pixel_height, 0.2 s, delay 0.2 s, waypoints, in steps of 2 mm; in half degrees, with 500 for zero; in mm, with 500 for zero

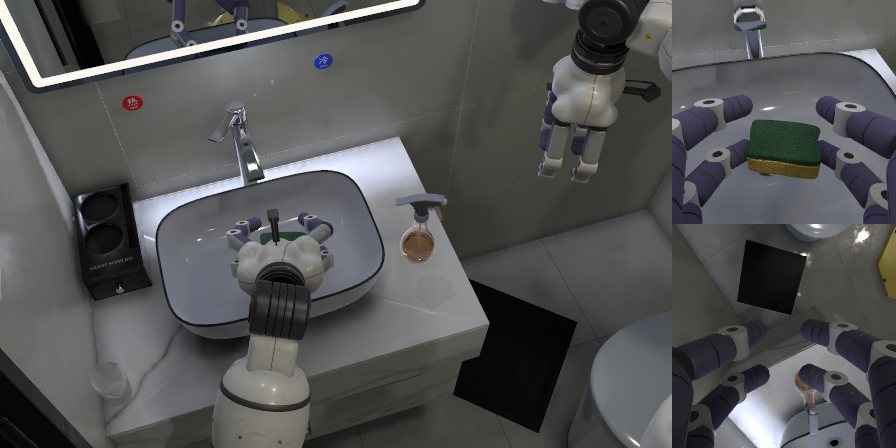R 397 1021 876, 0 100 0, -21 0 -98, 37, tips 30 -31 234, 29 31 234, -29 31 234, -29 -31 234. L -137 1156 794, -8 59 81, 100 0 10, 70, tips 29 48 235, 29 -48 234, -29 -48 235, -29 48 235. Camera 2032, -2 81 58, 100 3 0

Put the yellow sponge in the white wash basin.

R561155505500500500501t500500500i500500500m500500500r500499500 L276238410503498502500t500500500i500500500m500505499r500494499
